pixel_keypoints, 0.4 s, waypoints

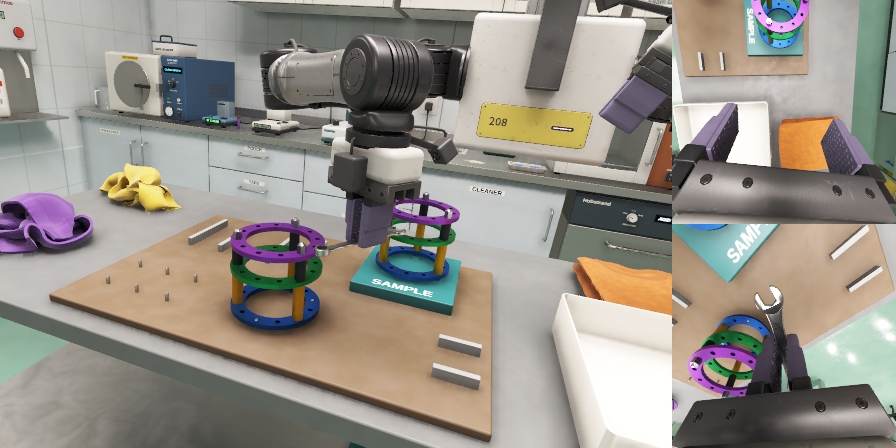R 36 9 489, -8 94 34, 65 31 -70, 10. L 350 -134 517, -47 73 50, 50 -24 83, 94. Camera 317, 8 -94 -34

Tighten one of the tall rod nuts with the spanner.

R425297599423441588424447597 L862196500
